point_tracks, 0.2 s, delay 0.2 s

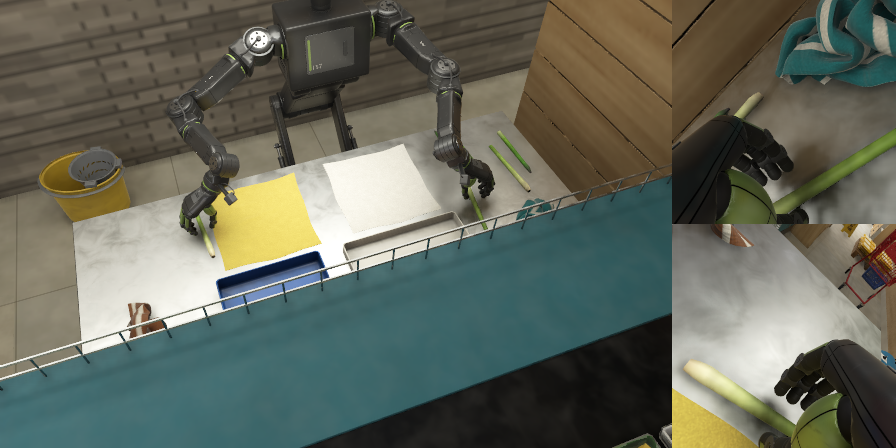R -385 11 1657, 2 63 77, -91 34 -25, 36, tips 15 22 125, 21 72 125, 4 72 126, -12 72 122, -28 75 109. L 417 -88 1715, 2 63 78, -98 15 -9, 36, tips 15 -22 124, 21 -72 125, 4 -72 125, -12 -73 122, -27 -74 109. Base. Camera 2164, -2 -64 -77
0: (193.1, 199.0, 1.564)
1: (211.2, 223.4, 1.664)
2: (192.7, 229.9, 1.650)
3: (0.015, 0.022, 0.125)
4: (0.021, 0.072, 0.125)
5: (0.004, 0.072, 0.126)
6: (-0.012, 0.072, 0.122)
7: (-0.028, 0.075, 0.109)
10: (481.2, 165.1, 1.622)
11: (465.2, 194.8, 1.713)
12: (483.0, 192.2, 1.718)
13: (0.015, -0.022, 0.124)
14: (0.021, -0.072, 0.125)
15: (0.004, -0.072, 0.125)
16: (-0.012, -0.073, 0.122)
17: (-0.027, -0.074, 0.109)
base: (0.000, 0.000, 0.000)

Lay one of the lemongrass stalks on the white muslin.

0: (193.3, 201.7, 1.572)
1: (211.3, 225.9, 1.671)
2: (192.8, 232.4, 1.658)
3: (0.015, 0.022, 0.124)
5: (0.004, 0.073, 0.125)
10: (480.8, 167.5, 1.630)
11: (465.0, 197.0, 1.721)
12: (482.7, 194.3, 1.726)
14: (0.021, -0.073, 0.125)
